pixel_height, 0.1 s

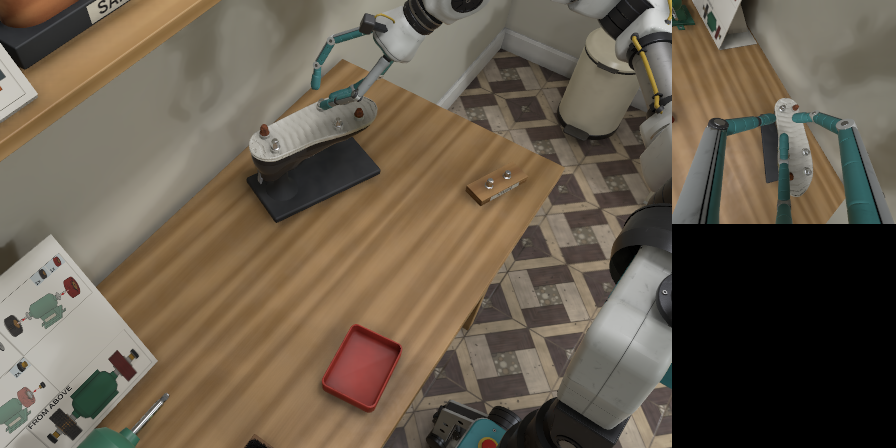R 6 761 816, -65 76 0, 1 1 100, 29, tips 0 -21 200, 18 10 200, -18 11 200. Base. Camera 1071, 2 81 58, 100 -3 0

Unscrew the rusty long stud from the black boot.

R324088309504506498500t500500500i499500500m500500500
